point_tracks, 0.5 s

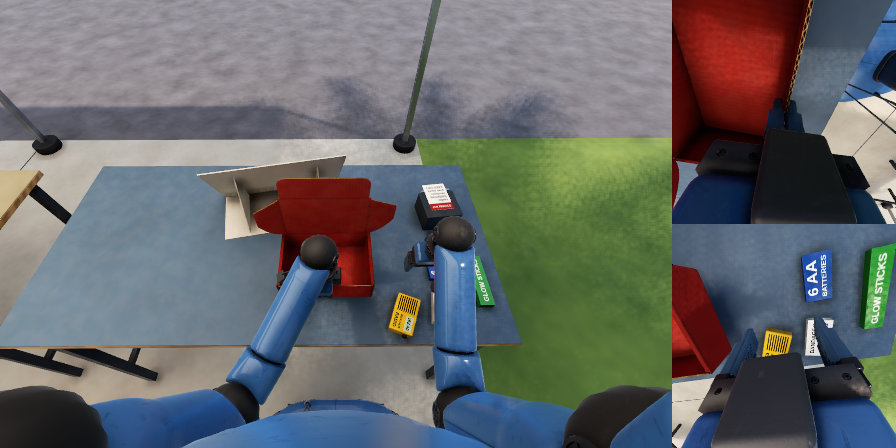R 235 110 803, 1 40 92, 100 -1 0, 82. L -33 174 803, 0 51 86, 0 86 -51, 7. Base. Head 0 54. Camera 1634, 0 -59 -81
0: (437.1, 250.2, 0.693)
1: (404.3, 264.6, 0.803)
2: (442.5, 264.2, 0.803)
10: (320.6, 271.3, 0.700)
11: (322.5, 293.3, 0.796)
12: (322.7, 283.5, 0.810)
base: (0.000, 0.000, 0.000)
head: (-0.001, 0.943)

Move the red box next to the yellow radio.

0: (436.6, 250.1, 0.693)
1: (403.9, 264.6, 0.803)
2: (442.1, 264.2, 0.802)
10: (320.1, 271.4, 0.700)
11: (322.2, 292.0, 0.798)
12: (322.3, 284.7, 0.808)
base: (0.007, -0.082, 0.004)
head: (0.001, 0.943)
